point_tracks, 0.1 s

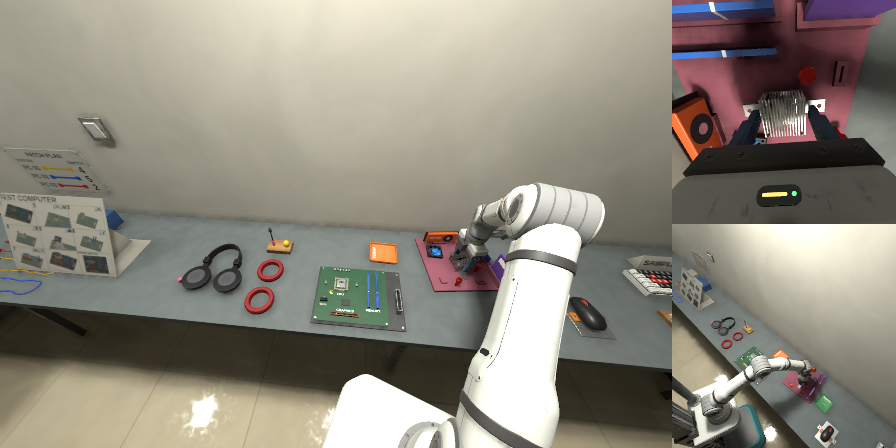R 484 141 864, 0 73 68, 6 68 -73, 69. Head 24 43. Camera 735, 0 -73 -68
0: (473.5, 238.2, 0.782)
1: (455.2, 250.6, 0.896)
2: (466.0, 269.0, 0.832)
head: (0.421, 0.748)

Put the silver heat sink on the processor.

0: (473.5, 238.3, 0.782)
1: (456.2, 252.4, 0.889)
2: (464.8, 267.1, 0.838)
